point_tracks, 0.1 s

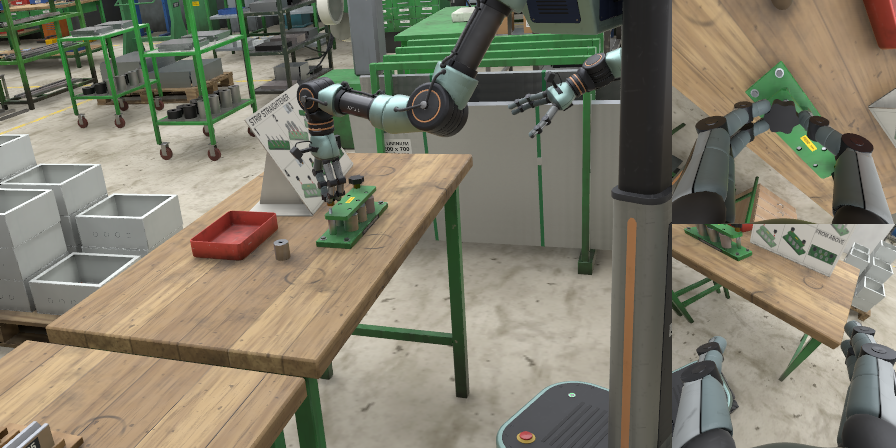R 520 -287 2154, -81 54 22, -16 -57 80, 126, tips 0 -75 146, 12 74 147, -12 74 147. L -16 -72 1827, 11 92 36, -45 -28 85, 29, tips 0 24 145, 12 -23 146, -12 -23 146. Base. Camera 722, -11 -92 -37
0: (561.2, 94.0, 2.127)
1: (532.9, 131.9, 2.096)
2: (514.0, 107.1, 2.213)
3: (0.000, -0.075, 0.146)
4: (0.012, 0.074, 0.147)
5: (-0.012, 0.074, 0.147)
10: (322.3, 143.1, 1.783)
11: (323.5, 189.8, 1.848)
12: (332.9, 195.0, 1.806)
13: (0.000, 0.024, 0.145)
14: (0.012, -0.023, 0.146)
15: (-0.012, -0.023, 0.146)
base: (0.000, 0.000, 0.000)

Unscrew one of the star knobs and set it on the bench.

10: (320.7, 140.8, 1.757)
11: (325.1, 188.7, 1.816)
12: (328.3, 193.2, 1.785)
13: (0.000, 0.010, 0.140)
14: (0.012, -0.013, 0.143)
15: (-0.012, -0.013, 0.143)
